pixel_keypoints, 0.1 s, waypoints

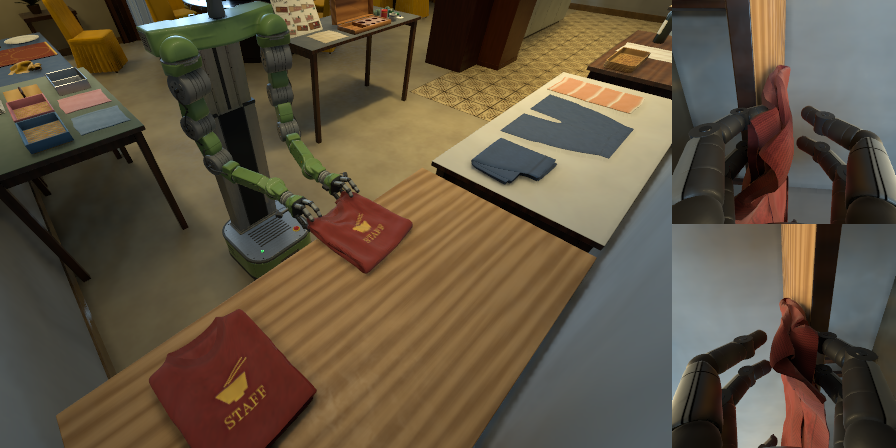R -77 -10 1215, 70 54 -47, -1 67 74, 31, tips 19 -25 145, 18 23 145, -18 24 145, -18 -22 145. L 70 -108 1306, 70 54 -47, 2 -67 -74, 32, tips 19 25 145, 18 -23 145, -18 -24 145, -18 22 145. Base. Camera 1694, -2 -70 -71

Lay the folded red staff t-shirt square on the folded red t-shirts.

R459471501478490505479500498t500507499i500490498m500490498r500510498 L496438501517454505516465498t500494499i500508499m500509498r500492498 B501500500
